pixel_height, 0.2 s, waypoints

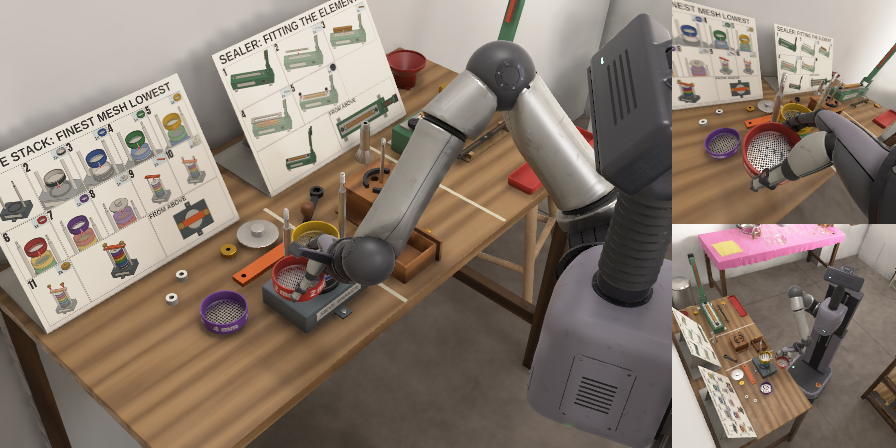R -48 891 912, -56 83 8, 14 0 99, 75, tips 13 -5 105, 20 83 105, 5 82 105, -9 36 47. Base. Camera 1054, 0 65 76, 100 -1 0

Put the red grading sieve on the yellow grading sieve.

R327227185500551499485t501532501i499481501m500483499r500500500 B500500500
